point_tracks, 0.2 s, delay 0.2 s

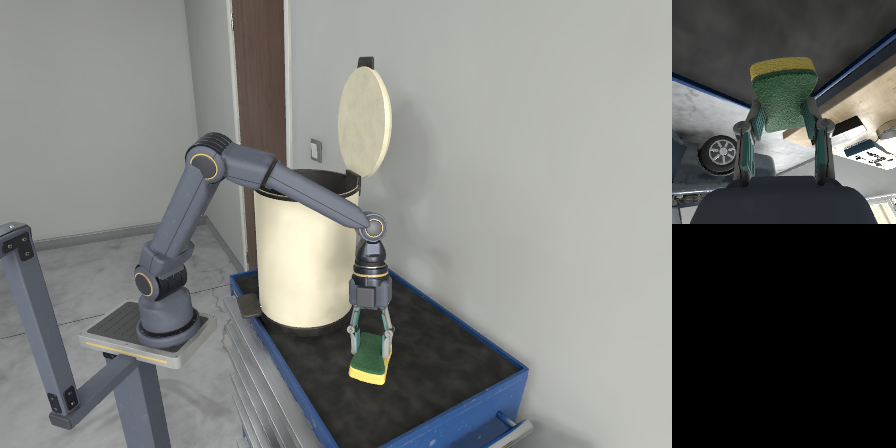R 65 230 712, 1 99 11, 96 2 -30, 45. Camera 589, 3 -93 -38
0: (369.6, 283.5, 0.698)
1: (353.1, 343.8, 0.721)
2: (387.1, 347.8, 0.702)

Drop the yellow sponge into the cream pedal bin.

0: (371.0, 263.4, 0.692)
1: (357.3, 326.1, 0.713)
2: (391.6, 326.1, 0.703)
